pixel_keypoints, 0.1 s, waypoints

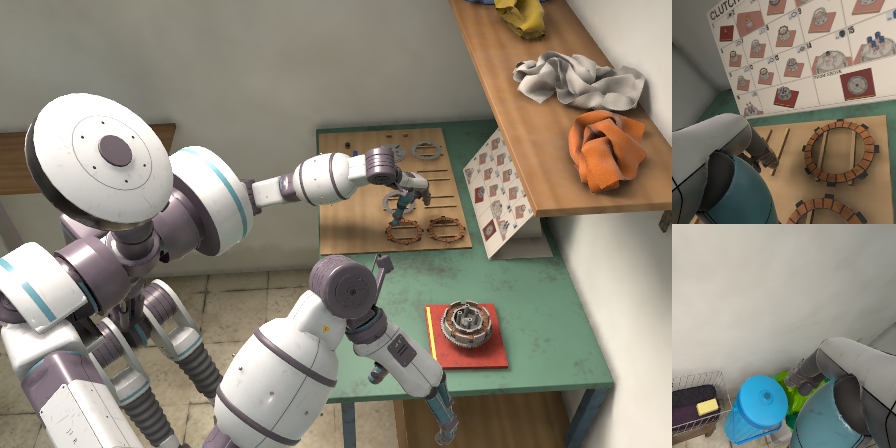R 120 286 982, 4 71 70, 75 44 -50, 119, tips 21 -14 152, 30 130 154, 6 130 155. L 232 -40 1862, 3 73 69, -77 46 -45, 81, tips 21 11 153, 21 -126 154, 8 -54 93. Base. Camera 1351, -4 -72 -69

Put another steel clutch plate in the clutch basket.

R576699500539726500609801500t500500500 L573428514561483514581462513t500499500i500499500m500500498 B500500500
